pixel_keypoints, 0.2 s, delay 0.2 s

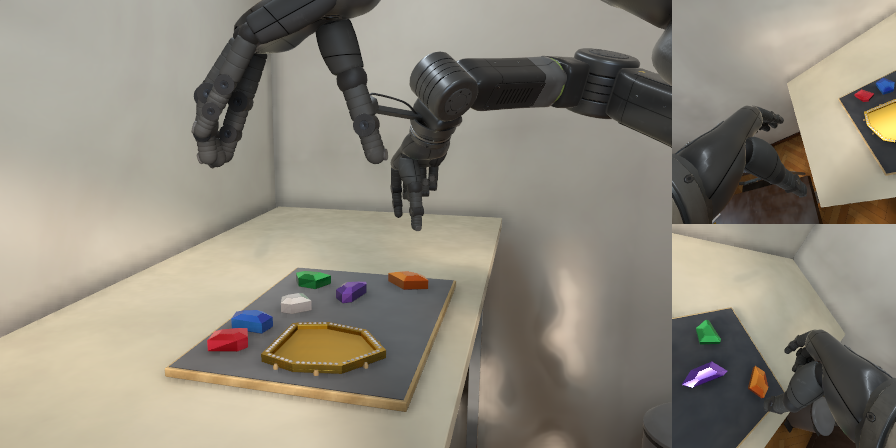R 111 -13 960, 1 98 21, -18 -21 96, 55, tips 15 -1 124, 16 94 125, 6 44 74, -10 40 67, -21 39 60. L -29 -57 463, 1 98 21, 99 2 -13, 96, tips 15 12 123, 21 -106 124, 4 -106 125, -13 -107 122, -28 -104 102. Camera 321, -1 -98 -22

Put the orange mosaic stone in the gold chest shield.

R570421512575541520564527504t500512500i500488500m501500500r500500499l500500499 L456138500
